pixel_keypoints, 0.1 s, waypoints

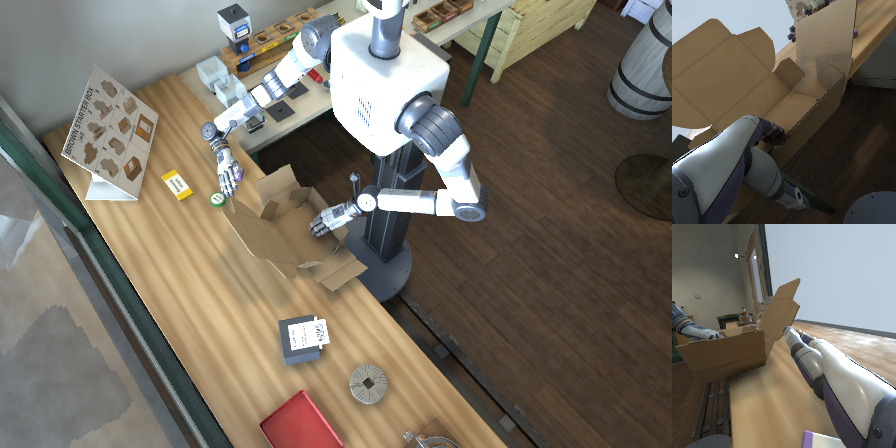R -326 -161 1698, 70 63 34, -15 59 -79, 30, tips 55 104 74, 26 144 97, 4 153 102, -18 145 97, -40 124 85. L -31 3 1663, -19 44 88, 95 -14 28, 96, tips 15 10 124, 21 -103 125, 4 -104 126, -13 -104 122, -28 -100 104. Base. Camera 2244, 2 -51 -86

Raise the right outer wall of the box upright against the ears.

R382406500411433496407441501t501500500i500499500m500500500r501500500l500501499 L496481506506499505478506510t500499500i500500500m499506503r500500500l499498498 B500500500
